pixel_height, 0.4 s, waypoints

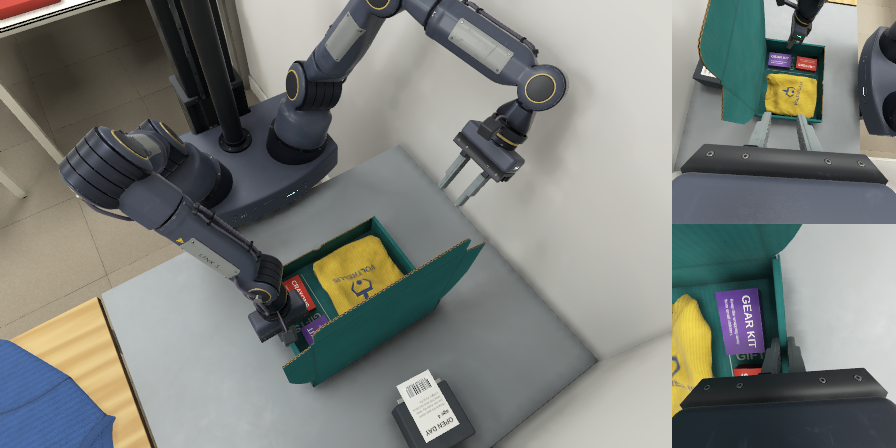R -99 930 261, 14 97 -22, -85 0 -53, 10. L 221 644 455, -47 83 -30, -55 -1 84, 36. Base. Camera 985, 0 86 51, 100 0 0

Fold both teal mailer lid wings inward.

R288338055500500500498 L453190345498503502497 B500500500
